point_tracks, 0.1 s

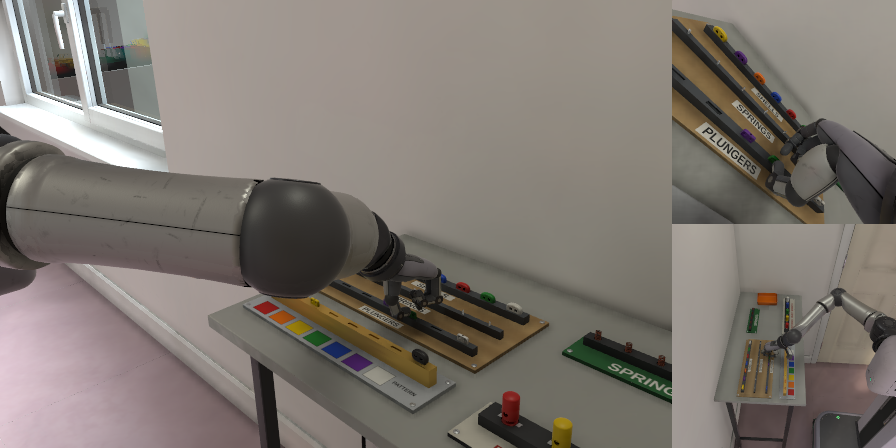R 108 124 912, 13 90 43, 81 -34 47, 4, tips 15 28 90, 15 52 91, 5 36 62, -8 34 55. Base. Camera 1265, -5 -93 -38
0: (405.7, 235.7, 0.861)
1: (406.8, 316.7, 0.907)
2: (419.9, 309.6, 0.918)
3: (0.015, 0.028, 0.090)
4: (0.015, 0.052, 0.091)
5: (0.005, 0.036, 0.062)
6: (-0.008, 0.034, 0.055)
base: (0.000, 0.000, 0.000)

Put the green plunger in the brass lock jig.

0: (405.4, 239.9, 0.863)
1: (406.6, 320.4, 0.909)
2: (419.5, 313.4, 0.920)
3: (0.015, 0.027, 0.090)
4: (0.015, 0.051, 0.091)
5: (0.005, 0.037, 0.062)
